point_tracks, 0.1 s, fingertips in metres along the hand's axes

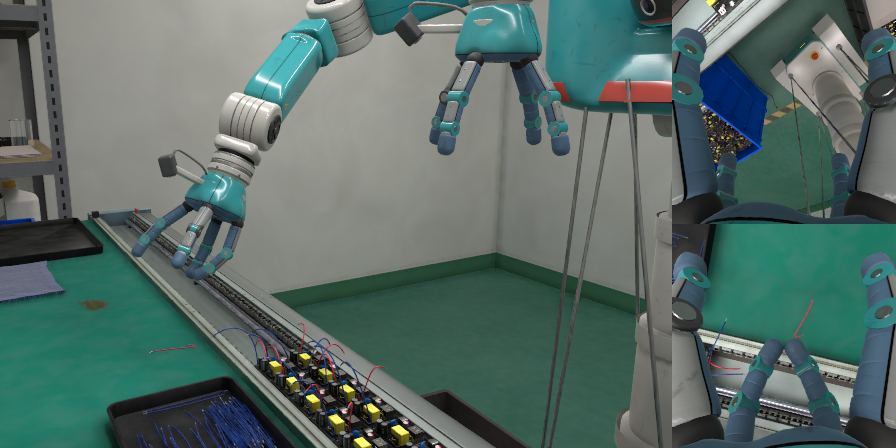R -189 57 811, -34 92 -19, -3 20 98, 70, tips 0 -73 123, 72 0 123, 0 10 124, -10 0 124. L 158 -86 624, 0 98 22, -65 -16 74, 126, tips 0 73 123, 73 0 123, 0 -73 123, -73 0 123. Camera 348, 0 -98 -22
0: (224.4, 183.1, 0.834)
1: (182.8, 262.1, 0.767)
2: (196.7, 270.9, 0.855)
3 thumb: (0.000, -0.073, 0.123)
4 index: (0.072, 0.000, 0.123)
5 middle: (0.000, 0.010, 0.124)
6 ring: (-0.010, 0.000, 0.124)
10: (498.9, 12.2, 0.598)
11: (436.3, 133.5, 0.678)
12: (559.5, 142.7, 0.570)
13 thumb: (0.000, 0.073, 0.123)
14 index: (0.073, 0.000, 0.123)
15 middle: (0.000, -0.073, 0.123)
16 ring: (-0.073, 0.000, 0.123)

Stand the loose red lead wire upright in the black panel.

0: (221.6, 182.8, 0.837)
1: (179.0, 262.4, 0.773)
2: (192.6, 268.7, 0.862)
10: (499.2, 12.1, 0.598)
11: (436.4, 133.4, 0.679)
12: (559.6, 142.6, 0.571)
